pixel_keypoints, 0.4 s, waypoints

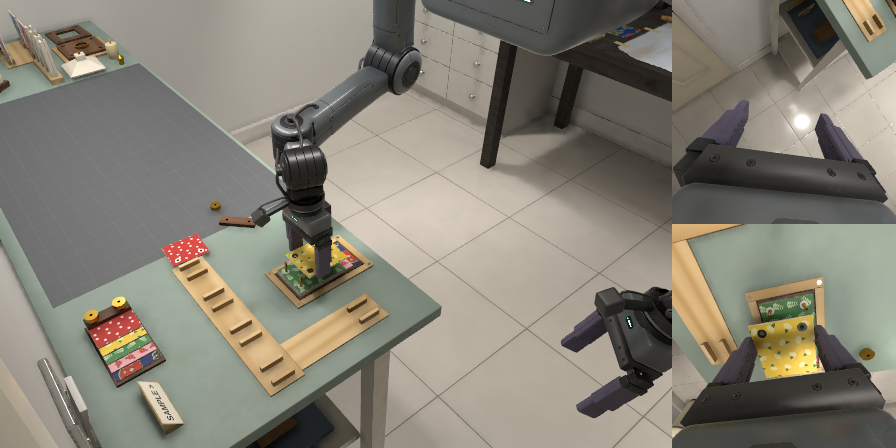R -52 63 1116, 2 76 64, -60 -51 62, 81. L 331 201 772, -46 65 60, 11 -63 77, 94. Base. Camera 830, -2 -77 -64

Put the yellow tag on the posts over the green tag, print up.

R469480506487572508459533503 L815648498 B500500500
